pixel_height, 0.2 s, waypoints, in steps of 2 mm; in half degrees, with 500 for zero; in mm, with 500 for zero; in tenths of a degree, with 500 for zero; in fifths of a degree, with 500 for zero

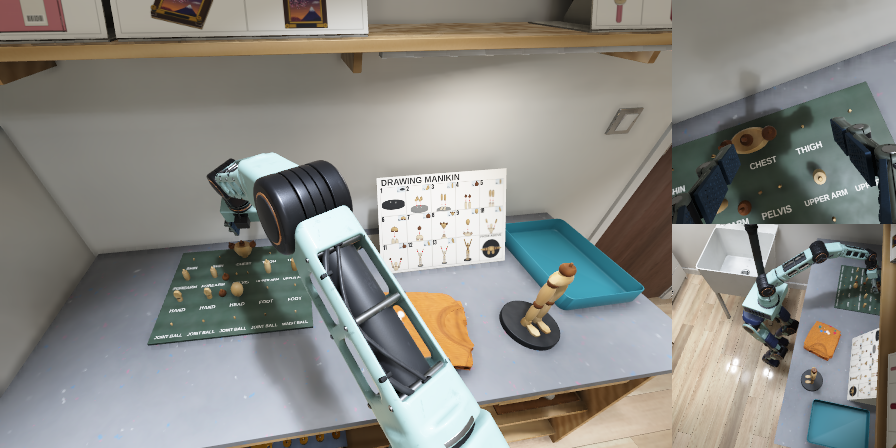R -241 570 677, -5 89 45, 100 3 5, 99. Base. Head 3 39. Camera 1492, 0 63 78, 100 0 0

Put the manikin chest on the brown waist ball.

R241230452504495499500 B500500500 E501500
